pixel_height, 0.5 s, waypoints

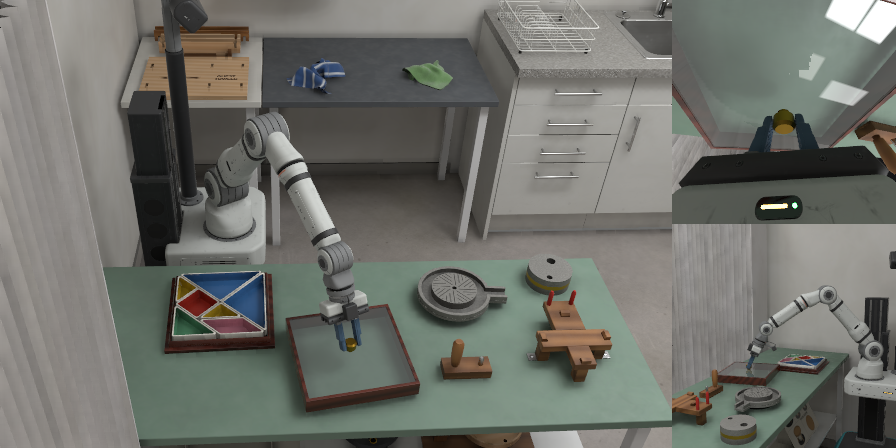R 81 1348 1270, 20 91 -37, 88 0 47, 31. Base. Camera 1419, 2 61 79, 100 -3 0

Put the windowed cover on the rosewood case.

R322315129499500500470
